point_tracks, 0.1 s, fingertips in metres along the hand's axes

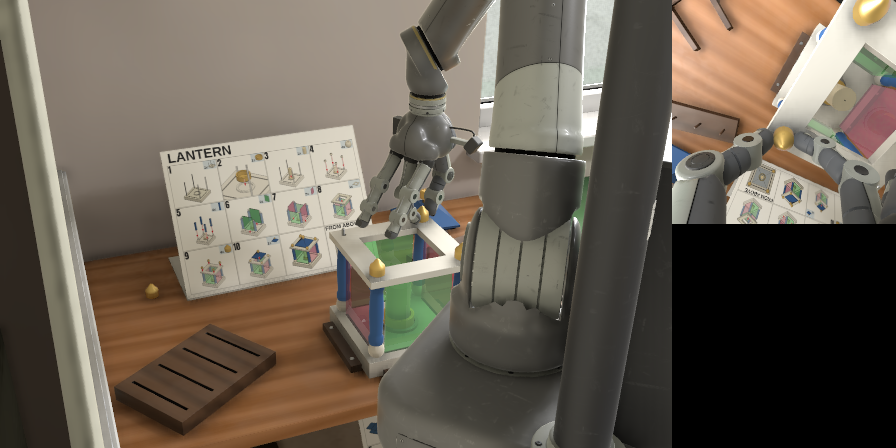R 149 -27 1395, 0 90 44, -67 33 -67, 20, tips 0 -23 176, 30 122 159, 0 20 178, -30 123 158. Base. Camera 793, -1 -90 -44
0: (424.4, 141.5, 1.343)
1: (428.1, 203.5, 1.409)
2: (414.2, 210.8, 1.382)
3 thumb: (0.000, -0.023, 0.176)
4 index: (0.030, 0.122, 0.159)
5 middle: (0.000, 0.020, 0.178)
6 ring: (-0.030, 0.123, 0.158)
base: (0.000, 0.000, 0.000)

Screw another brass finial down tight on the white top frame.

0: (424.4, 141.0, 1.342)
1: (427.5, 205.5, 1.399)
2: (415.0, 207.8, 1.391)
3 thumb: (0.000, -0.015, 0.173)
4 index: (0.030, 0.114, 0.165)
5 middle: (0.000, 0.009, 0.174)
6 ring: (-0.030, 0.115, 0.164)
